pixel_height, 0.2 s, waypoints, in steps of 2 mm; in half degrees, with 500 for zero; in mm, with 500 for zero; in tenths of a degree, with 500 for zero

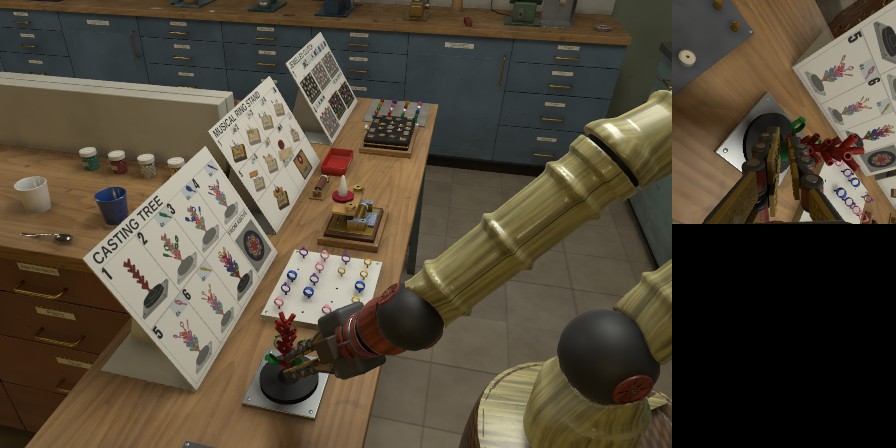R -59 649 586, -54 74 40, -38 -64 66, 9. Base. Camera 1594, 0 55 84, 100 0 0

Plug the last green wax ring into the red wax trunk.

R297361472500500500491 B500500500
